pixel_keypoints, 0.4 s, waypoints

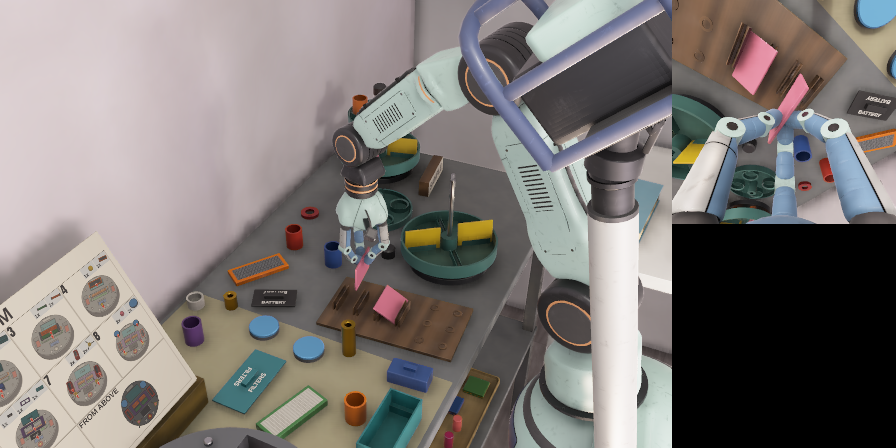R 50 61 1477, 3 81 58, -93 -19 31, 2, tips 0 -10 147, 7 5 146, -6 5 146. Base. Camera 1025, -3 -81 -58

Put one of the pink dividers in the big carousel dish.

R547413527552491527543491524t500509496i492494495m508492494 B500500500
